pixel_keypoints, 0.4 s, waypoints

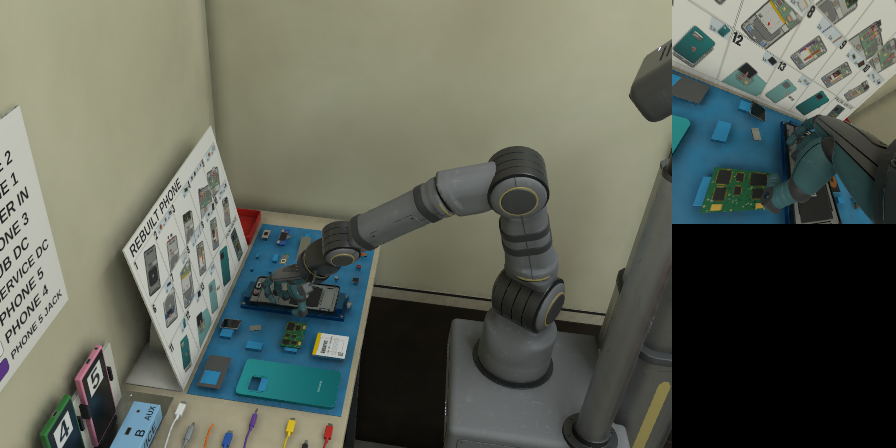R -100 163 1321, -10 88 47, -78 -37 51, 29, tips 13 11 91, 13 68 92, 6 36 62. Base. Camera 928, 3 -82 -57

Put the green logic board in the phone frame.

R456574484470658490442652477t499500499i500500500m499500500 B500500500
